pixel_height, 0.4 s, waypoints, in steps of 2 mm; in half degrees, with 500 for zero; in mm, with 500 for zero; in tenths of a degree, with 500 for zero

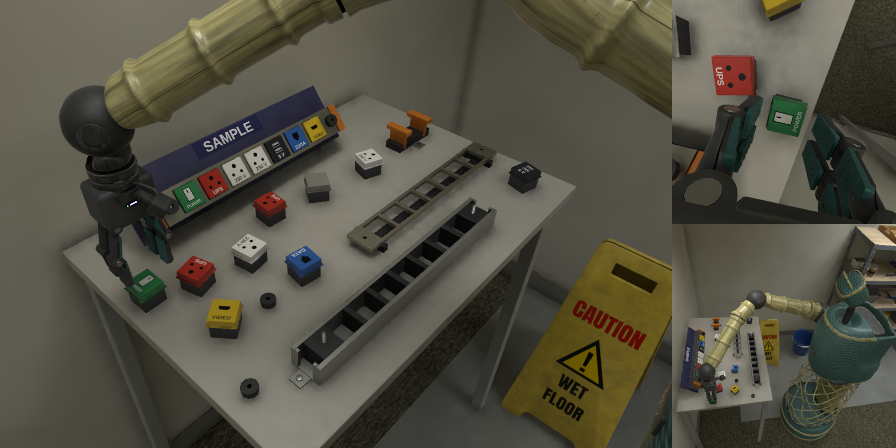R -284 581 592, 1 100 -2, -68 -1 -73, 54. Base. Camera 1523, 1 65 76, 100 -2 0

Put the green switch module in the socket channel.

R137260467501500501499 B500500500
